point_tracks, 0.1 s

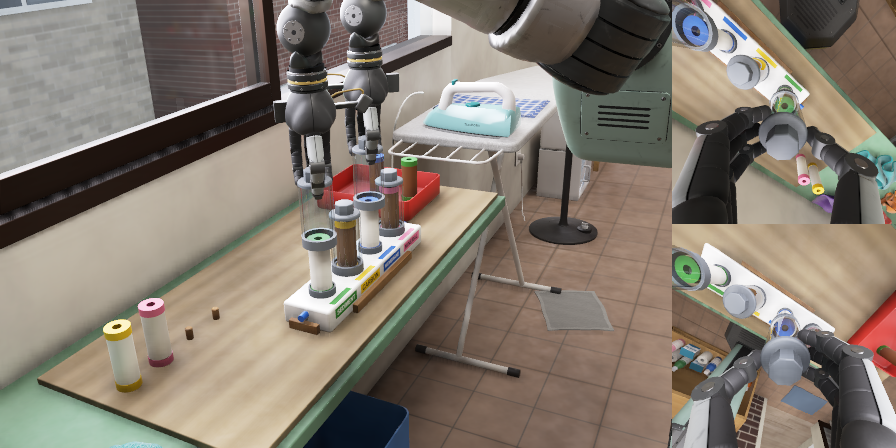R 57 -133 1198, 5 92 39, -13 -38 92, 47, tips 0 -32 144, 23 24 146, 0 33 147, -23 24 146. L -33 -67 1056, 6 91 41, 14 40 -91, 47, tips 0 32 144, 23 -23 145, 0 -33 147, -23 -24 146. Base. Camera 1424, -6 -92 -39
0: (364.6, 81.2, 1.151)
1: (370.0, 154.0, 1.167)
2: (363.6, 143.5, 1.229)
3: (0.000, -0.032, 0.144)
4: (0.023, 0.024, 0.146)
5: (0.000, 0.033, 0.147)
6: (-0.023, 0.024, 0.146)
10: (308.6, 105.2, 1.006)
11: (316.6, 187.7, 1.025)
12: (311.9, 173.0, 1.086)
13: (0.000, 0.032, 0.144)
14: (0.023, -0.023, 0.145)
15: (0.000, -0.033, 0.147)
16: (-0.023, -0.024, 0.146)
base: (0.000, 0.000, 0.000)

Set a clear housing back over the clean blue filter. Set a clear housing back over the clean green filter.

0: (365.5, 102.5, 1.165)
1: (370.0, 172.9, 1.188)
2: (365.1, 163.8, 1.236)
3: (0.000, 0.003, 0.130)
4: (0.023, 0.008, 0.141)
5: (0.000, 0.005, 0.139)
6: (-0.023, 0.006, 0.140)
10: (310.3, 128.5, 1.020)
11: (317.6, 207.7, 1.046)
12: (313.9, 195.5, 1.093)
13: (0.000, -0.002, 0.130)
14: (0.023, -0.007, 0.140)
15: (0.000, -0.005, 0.139)
16: (-0.023, -0.007, 0.141)
